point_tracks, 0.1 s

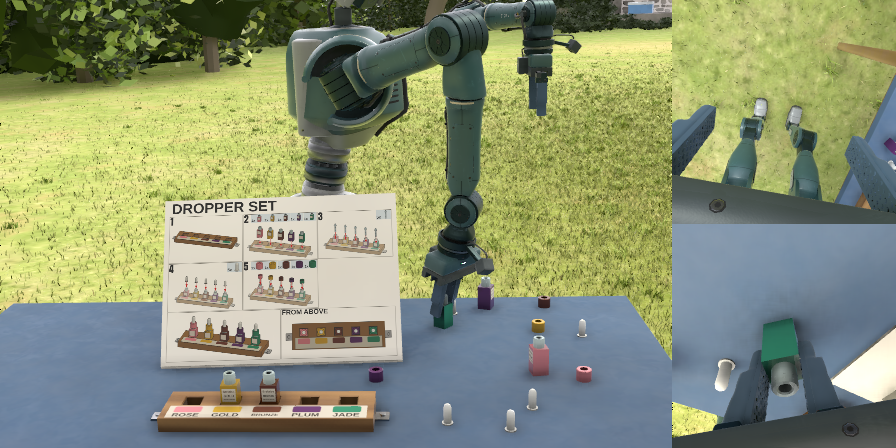R 201 158 1640, -13 90 42, -70 21 -68, 25. L 460 -267 1978, 4 97 25, -8 26 -96, 110. Base. Camera 612, -4 -97 -25
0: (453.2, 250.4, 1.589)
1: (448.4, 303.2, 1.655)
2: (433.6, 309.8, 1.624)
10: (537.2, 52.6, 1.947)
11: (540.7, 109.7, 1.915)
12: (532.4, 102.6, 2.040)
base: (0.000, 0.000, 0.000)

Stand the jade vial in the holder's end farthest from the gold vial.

0: (453.2, 240.1, 1.583)
1: (446.5, 294.3, 1.645)
2: (434.9, 299.5, 1.620)
10: (537.3, 52.6, 1.947)
11: (540.8, 109.8, 1.915)
12: (532.5, 102.6, 2.040)
